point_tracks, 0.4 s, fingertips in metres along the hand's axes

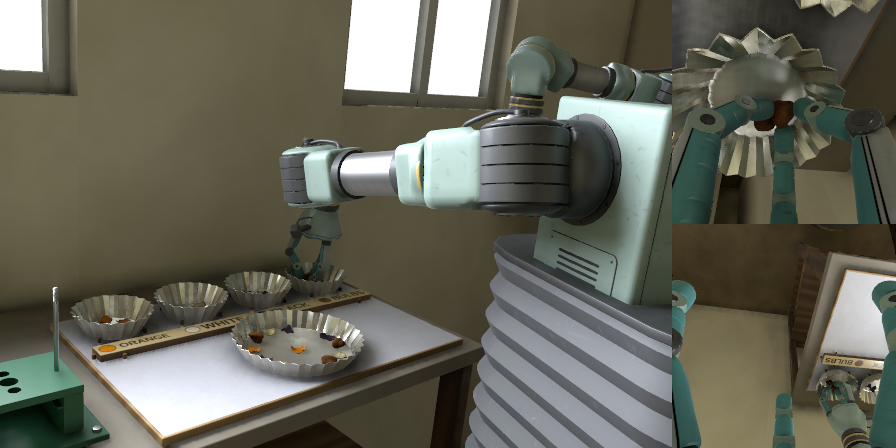R 326 -53 1206, -9 97 24, -94 -1 -33, 142, tips 0 -82 147, 71 41 147, -71 41 147. L -55 102 1351, -21 92 34, -98 -20 -5, 18, tips 0 17 146, 15 -9 146, -14 -8 146. Base. Camera 468, 9 -97 -24
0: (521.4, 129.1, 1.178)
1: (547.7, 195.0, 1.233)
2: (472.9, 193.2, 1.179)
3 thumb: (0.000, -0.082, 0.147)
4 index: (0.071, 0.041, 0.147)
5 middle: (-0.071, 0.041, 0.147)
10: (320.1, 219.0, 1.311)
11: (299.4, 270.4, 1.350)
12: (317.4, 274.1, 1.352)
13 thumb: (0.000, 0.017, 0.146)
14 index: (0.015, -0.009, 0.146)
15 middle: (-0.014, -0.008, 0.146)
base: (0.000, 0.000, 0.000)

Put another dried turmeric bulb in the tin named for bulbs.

0: (521.4, 129.1, 1.178)
1: (547.8, 195.0, 1.233)
2: (472.9, 193.1, 1.179)
10: (319.8, 223.4, 1.313)
11: (302.2, 275.0, 1.354)
12: (313.3, 277.3, 1.355)
13 thumb: (0.000, 0.012, 0.144)
14 index: (0.009, -0.005, 0.143)
15 middle: (-0.009, -0.005, 0.143)
base: (0.000, 0.000, -0.001)
